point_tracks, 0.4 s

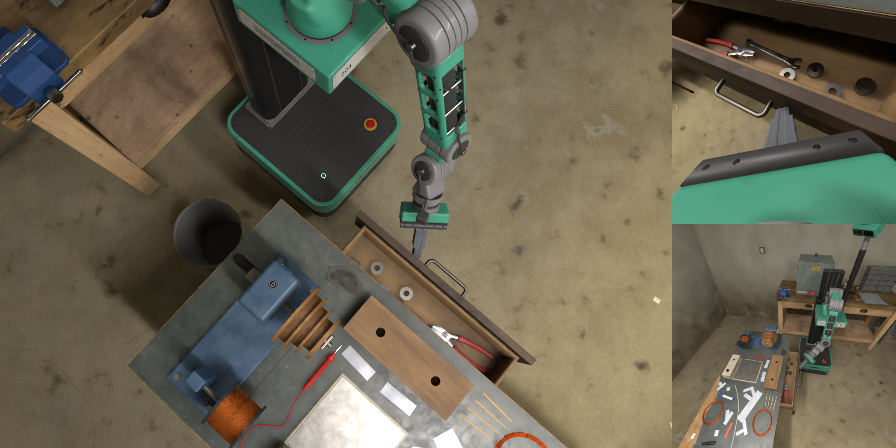R 208 73 1224, -3 78 63, -100 -5 2, 0. Camera 1265, 0 -19 -98
0: (422.7, 214.4, 1.148)
1: (419.9, 251.4, 1.223)
2: (412.1, 251.0, 1.224)

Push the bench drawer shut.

0: (399.1, 241.2, 1.136)
1: (397.4, 277.2, 1.210)
2: (389.5, 276.8, 1.210)
